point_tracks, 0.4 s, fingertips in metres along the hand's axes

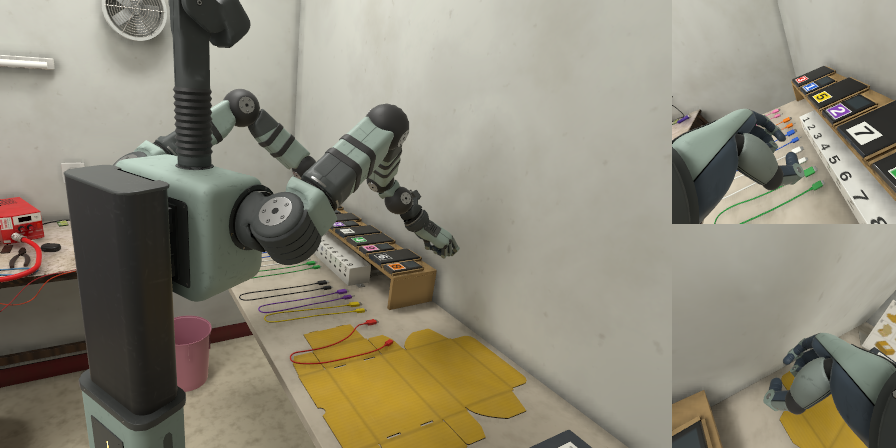R 282 78 1177, 22 70 68, 83 24 -51, 14, tips 14 21 91, 14 58 91, 5 37 62, -9 34 55. L -68 -29 1424, 35 75 56, 54 32 -78, 11, tips 15 -23 90, 14 -56 92, 6 -37 62, -8 -34 55. Base. Camera 647, 8 -94 -33
0: (437.5, 220.7, 1.096)
1: (434.1, 250.5, 1.186)
2: (446.2, 254.0, 1.168)
3 thumb: (0.014, 0.021, 0.091)
4 index: (0.014, 0.058, 0.091)
5 middle: (0.005, 0.037, 0.062)
6 ring: (-0.009, 0.034, 0.055)
10: (299.4, 184.3, 1.358)
11: (316.5, 215.6, 1.412)
12: (311.6, 212.6, 1.436)
13 thumb: (0.015, -0.023, 0.090)
14 index: (0.014, -0.056, 0.092)
15 middle: (0.006, -0.037, 0.062)
16 ring: (-0.008, -0.034, 0.055)
base: (0.000, 0.000, 0.000)

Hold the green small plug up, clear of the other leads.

0: (437.5, 220.7, 1.096)
1: (434.1, 250.5, 1.186)
2: (446.2, 254.0, 1.169)
5 middle: (0.005, 0.036, 0.061)
10: (298.5, 197.1, 1.371)
11: (315.4, 227.5, 1.426)
12: (310.6, 224.4, 1.450)
